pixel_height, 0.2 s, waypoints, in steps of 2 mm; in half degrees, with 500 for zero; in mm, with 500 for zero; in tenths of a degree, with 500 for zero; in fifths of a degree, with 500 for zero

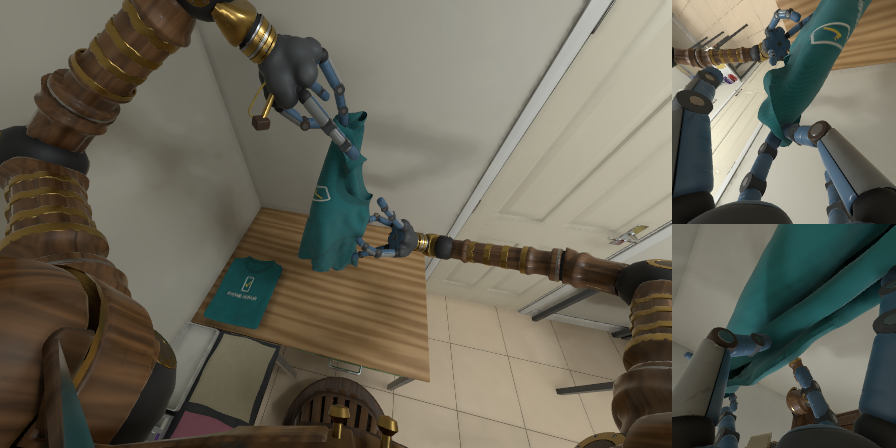R 82 556 448, -97 -21 7, -8 0 -100, 56, tips 0 -38 179, 146 0 157, 0 38 179, -140 0 163. L 1 222 489, 62 74 24, -74 66 -13, 0, tips 0 10 178, 116 0 177, 7 -9 180, -116 0 177. Base. Head 11 49. Camera 1875, 0 76 65, 100 0 0

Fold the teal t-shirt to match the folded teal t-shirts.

R358230660500501500499i501500501m500500500r494500494 L335119827500499500500t500483489i500500499m493530479r500500500 B500500500
